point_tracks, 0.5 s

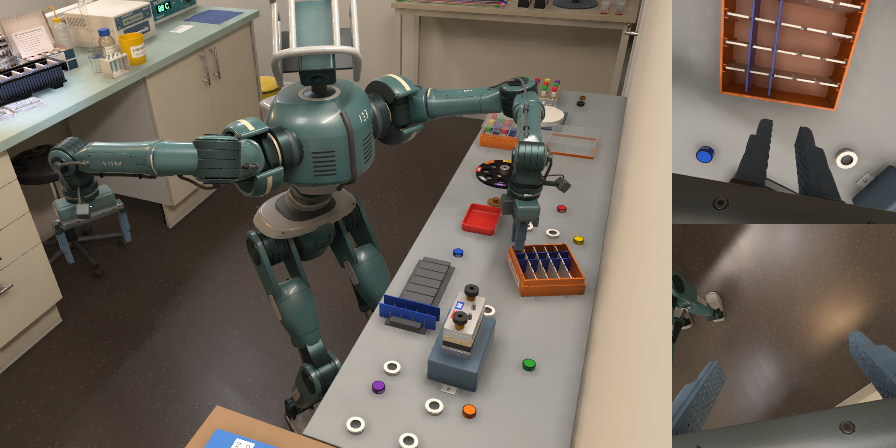R -497 45 1291, 5 83 55, -82 35 -46, 110. L 404 37 1371, 4 84 55, -7 55 -83, 22. Base. Camera 915, -5 -83 -55
0: (81.9, 195.5, 1.225)
1: (127.7, 233.6, 1.321)
2: (66.0, 256.3, 1.261)
10: (523.5, 193.2, 1.306)
11: (518.6, 245.2, 1.354)
12: (515.2, 234.5, 1.389)
base: (0.000, 0.000, 0.000)

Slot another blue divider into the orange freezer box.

0: (81.8, 195.6, 1.225)
1: (127.7, 233.7, 1.321)
2: (65.9, 256.4, 1.261)
10: (474.0, 205.9, 1.272)
11: (469.4, 258.5, 1.321)
12: (470.1, 247.2, 1.355)
